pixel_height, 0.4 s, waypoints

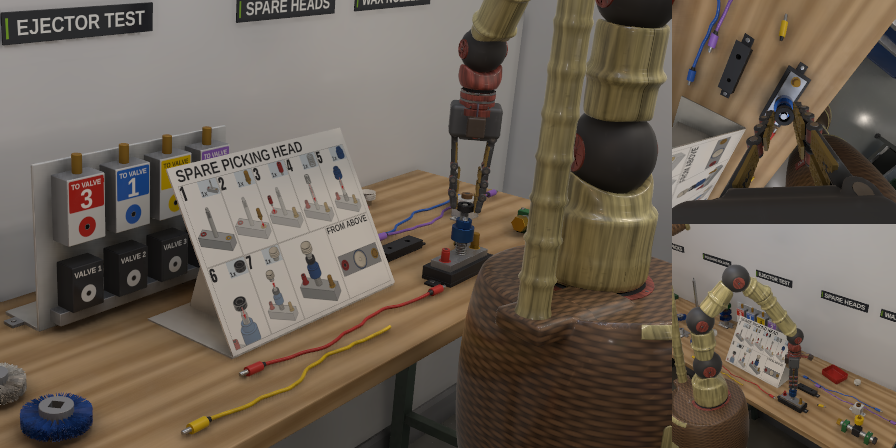R 277 543 1737, 0 100 1, 100 0 -9, 30. Base. Camera 692, 2 33 94, 100 -6 0

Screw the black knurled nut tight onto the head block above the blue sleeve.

R465202139500500500493
